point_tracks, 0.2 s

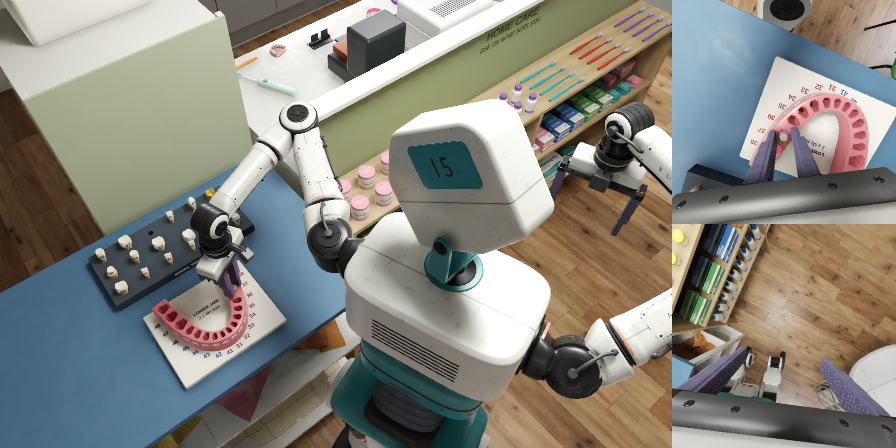R 524 -19 1180, 4 61 79, 84 41 -35, 128. L -252 154 1356, 4 61 79, -38 74 -56, 25. Base. Camera 1235, -4 -61 -79
0: (601.3, 175.7, 1.085)
1: (547.9, 200.2, 1.206)
2: (617.6, 228.3, 1.154)
10: (221.7, 258.3, 1.262)
11: (227.1, 293.5, 1.344)
12: (235.9, 278.7, 1.369)
base: (0.000, 0.000, 0.000)

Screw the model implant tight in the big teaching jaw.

0: (601.3, 175.7, 1.085)
1: (547.9, 200.3, 1.207)
2: (617.5, 228.4, 1.154)
10: (221.6, 258.3, 1.262)
11: (231.2, 294.0, 1.342)
12: (231.9, 278.3, 1.370)
